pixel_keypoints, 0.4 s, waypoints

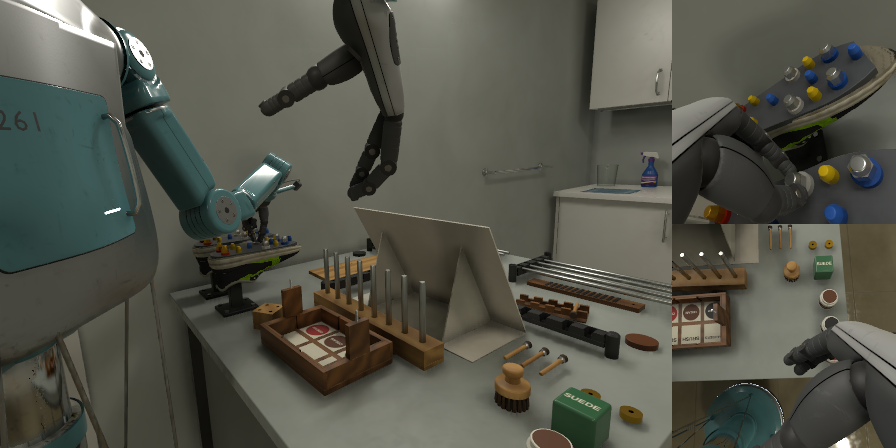R -19 -79 385, -66 61 44, 74 63 22, 96, tips 15 -12 123, 21 106 124, 4 106 125. L -230 39 1103, 5 98 18, 84 6 -53, 2, tips 15 -34 124, 16 -60 125, 7 -43 68. Base. Camera 416, -4 -98 -18

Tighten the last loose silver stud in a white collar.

R566239502t500500500i500500500 L417457502420519502421517503t502480493i504518492m500500497 B500500500
